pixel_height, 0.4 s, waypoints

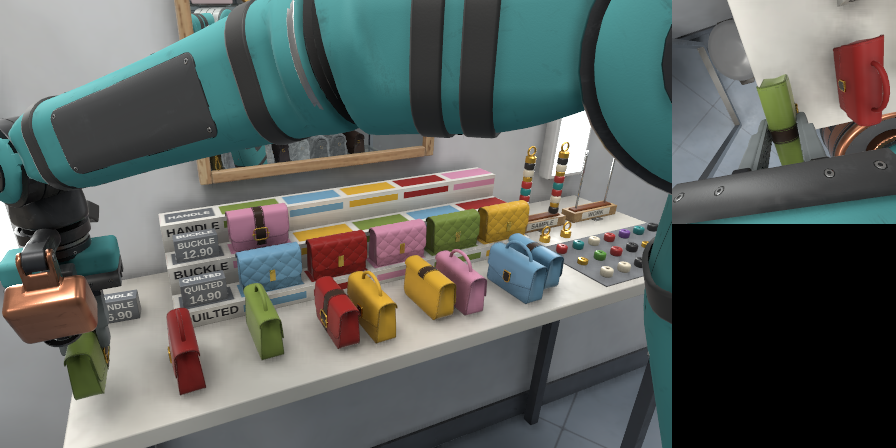R -307 343 450, 0 100 -1, 94 0 35, 30. Base. Camera 436, -1 40 92, 100 1 0

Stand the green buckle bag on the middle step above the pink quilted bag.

R143263164501528500491 B500500500
